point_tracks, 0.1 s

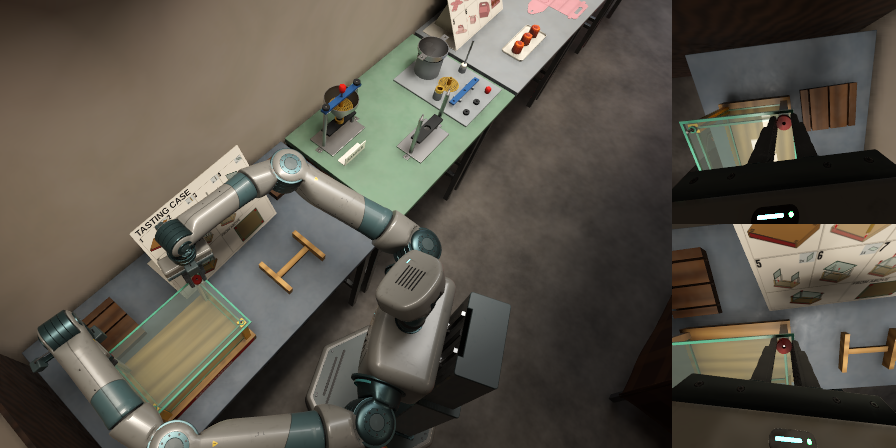R -397 158 1319, -6 48 87, 81 -49 33, 26. L -593 350 1199, -6 48 87, -78 -58 26, 25. Base. Camera 1437, 6 -48 -87
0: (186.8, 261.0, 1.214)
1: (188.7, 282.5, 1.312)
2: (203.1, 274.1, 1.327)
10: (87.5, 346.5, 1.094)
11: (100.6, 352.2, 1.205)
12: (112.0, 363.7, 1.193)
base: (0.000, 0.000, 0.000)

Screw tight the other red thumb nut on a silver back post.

0: (186.7, 260.9, 1.215)
1: (192.4, 278.0, 1.320)
2: (199.5, 278.2, 1.321)
10: (87.2, 346.7, 1.094)
11: (106.0, 354.2, 1.203)
12: (106.3, 361.8, 1.194)
